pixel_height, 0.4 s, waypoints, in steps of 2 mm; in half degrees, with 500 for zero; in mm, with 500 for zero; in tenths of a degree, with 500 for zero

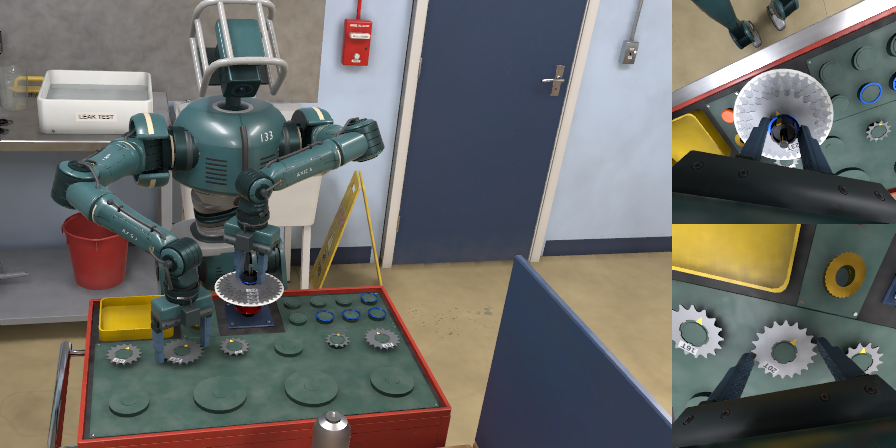R -227 915 1271, 1 100 0, 78 -1 63, 89. L -111 832 1439, 0 100 -1, 93 -1 -37, 40. Base. Camera 1898, 4 43 90, 100 -9 0

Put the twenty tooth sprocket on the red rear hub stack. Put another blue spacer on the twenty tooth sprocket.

R181346492500500500485 L249276530500500500511 B500500500
